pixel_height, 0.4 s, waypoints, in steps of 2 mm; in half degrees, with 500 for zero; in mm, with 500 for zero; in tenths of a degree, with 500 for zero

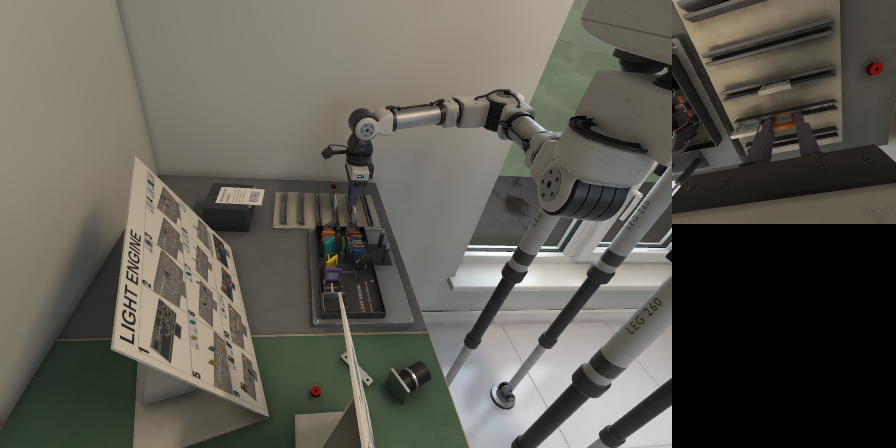R 100 542 845, 0 100 0, -10 0 100, 29. Base. Camera 1389, 6 60 80, 100 -10 0

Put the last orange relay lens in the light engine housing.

R353182452500500500471 B500500500
